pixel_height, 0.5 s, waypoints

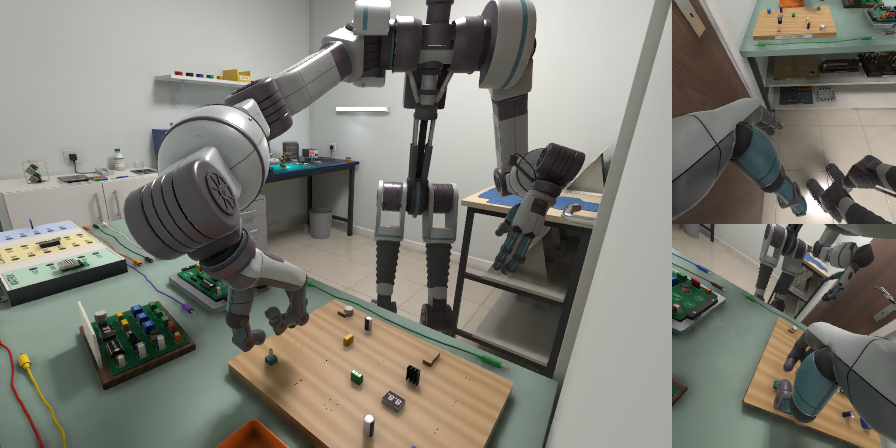R -90 319 425, -3 100 -1, 71 3 70, 6, tips 24 39 133, 26 77 136, 9 54 93. L 449 326 838, -22 88 42, 33 -34 88, 119, tips 21 14 152, 30 -130 154, 6 -130 154. Base. Camera 376, 1 31 95, 100 -2 0

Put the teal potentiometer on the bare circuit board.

R272348047498499499500t500500500m500500500 L500247050500500500500t500500500i500500500m500500500 B500500500
